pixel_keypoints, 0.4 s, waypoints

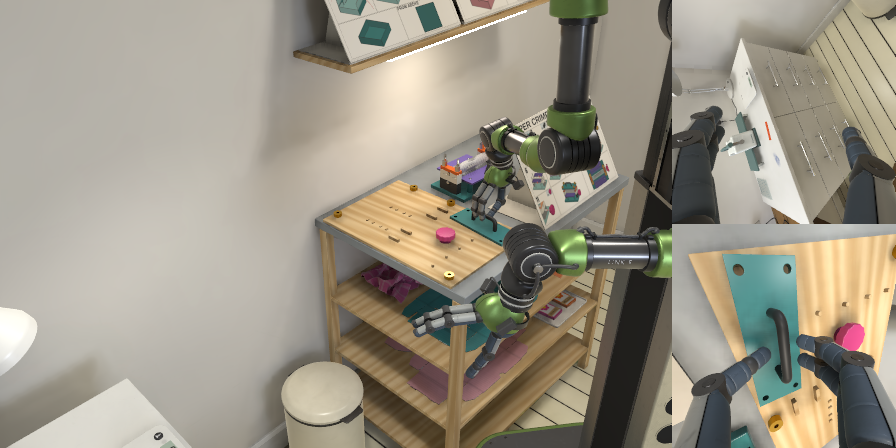R 416 -28 1801, -28 92 28, -76 -3 -65, 28, tips 0 -23 145, 12 22 147, -12 22 147. L 197 221 1142, -73 59 35, 69 61 39, 126, tips 0 75 145, 12 -74 147, -12 -74 147. Base. Camera 996, -6 -85 -52

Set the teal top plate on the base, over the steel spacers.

R662423500650484497644483503t500508500i500492500m500492500 L665630500635717500584651500i500500500m500500500 B500500500
